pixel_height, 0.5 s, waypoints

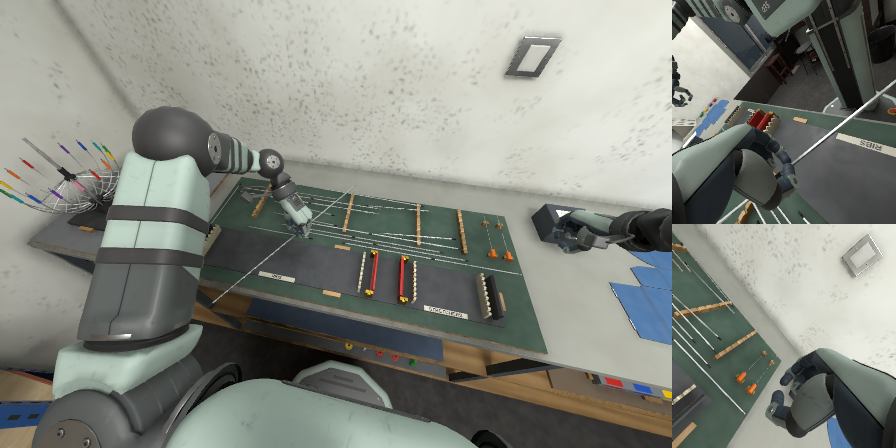R 481 408 267, -1 100 1, 21 -1 98, 3, tips 15 28 90, 15 51 92, 5 37 62, -9 34 56. L -108 511 362, -10 99 -12, -82 -2 57, 0, tips 15 -32 90, 17 -44 92, 5 -37 59, -8 -34 52. Base. Head 12 52. Camera 627, 0 79 62, 100 0 0

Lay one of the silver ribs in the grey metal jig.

R557242219500500500499t500500500i500500500m500500500r500500500 L282244116499566500500t500499499i500502500m500500499r500499499
